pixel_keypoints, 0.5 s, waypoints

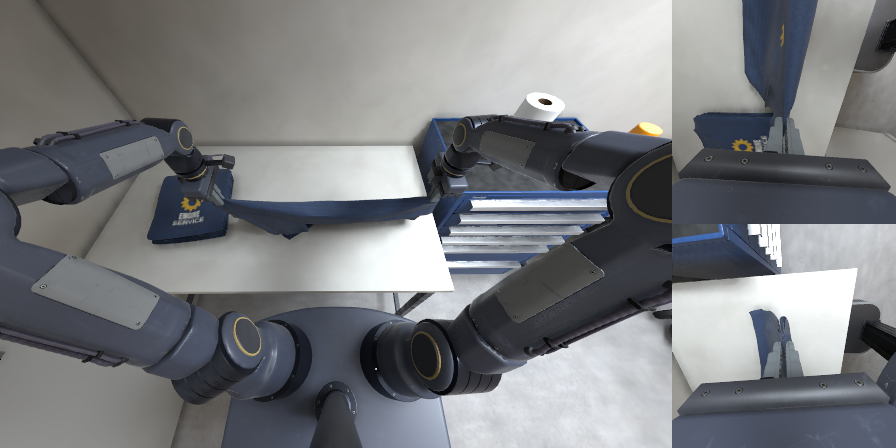R 283 -80 648, 0 45 89, 3 89 -45, 5. L -334 -69 639, -1 45 89, 3 89 -45, 4. Base. Head 0 57. Camera 1587, 0 -54 -84

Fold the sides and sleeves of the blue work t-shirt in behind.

R639384291611433330612441335 L327382305360439347362431342
